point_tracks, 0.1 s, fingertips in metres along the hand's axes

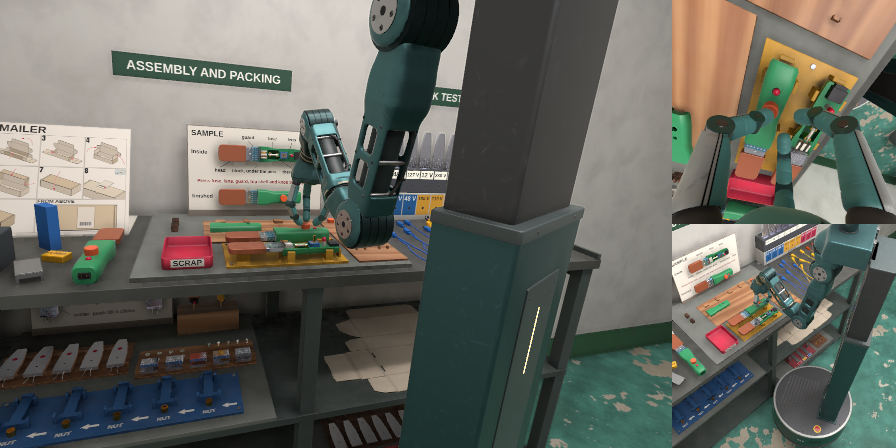R -71 -13 1001, -8 96 27, 16 28 -95, 29, tips 0 -23 152, 19 11 152, -19 11 152. Base. Camera 357, 8 -96 -27
0: (309.7, 169.8, 0.969)
1: (305.5, 215.2, 1.024)
2: (307.4, 220.4, 0.978)
3 thumb: (0.000, -0.023, 0.152)
4 index: (0.019, 0.011, 0.152)
5 middle: (-0.019, 0.011, 0.152)
base: (0.000, 0.000, 0.000)

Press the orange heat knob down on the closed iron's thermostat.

0: (309.5, 172.6, 0.969)
1: (305.4, 217.9, 1.025)
2: (307.3, 223.2, 0.978)
